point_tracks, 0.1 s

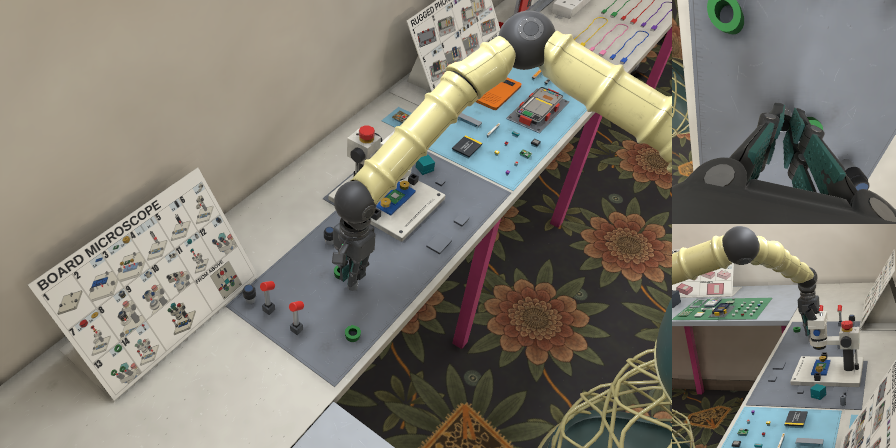R 39 112 1477, 0 68 73, -71 -52 48, 11. Camera 1204, 0 -68 -73
0: (353.1, 237.1, 1.390)
1: (356.9, 275.7, 1.470)
2: (347.0, 268.2, 1.485)

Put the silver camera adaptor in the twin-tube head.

0: (353.1, 236.6, 1.387)
1: (356.1, 274.7, 1.468)
2: (347.7, 268.2, 1.481)
